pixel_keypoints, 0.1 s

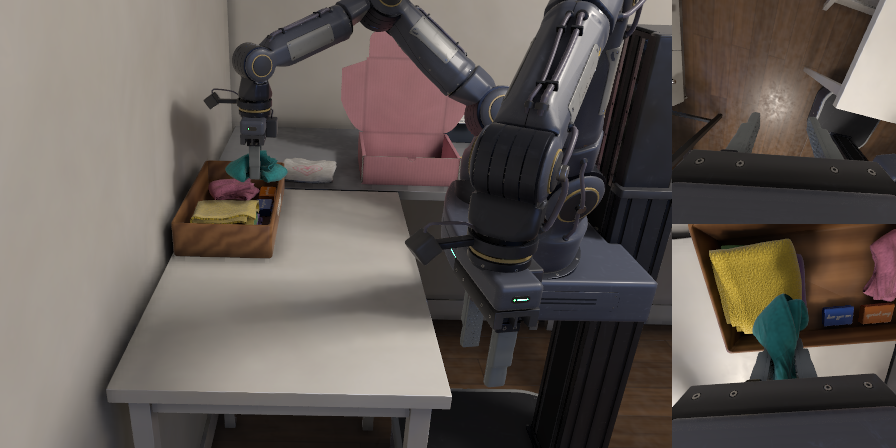R -168 -112 1295, -4 91 42, -1 -42 91, 22. L 161 144 682, -4 90 43, -18 -43 89, 59. Base. Camera 1371, 3 -91 -42

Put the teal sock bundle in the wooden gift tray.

R410332520411418522413410517 L660550500 B500500500
